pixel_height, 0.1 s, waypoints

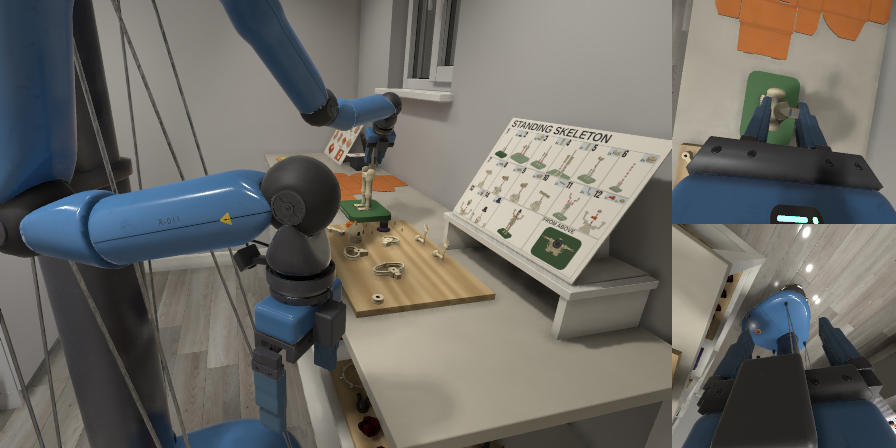R -33 327 349, -1 100 0, -49 0 -87, 94. L 136 265 1362, -14 86 50, 97 1 25, 36. Base. Camera 466, 1 35 94, 100 -2 0

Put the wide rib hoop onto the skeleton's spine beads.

R300384138500499499500 L379158211 B500500500
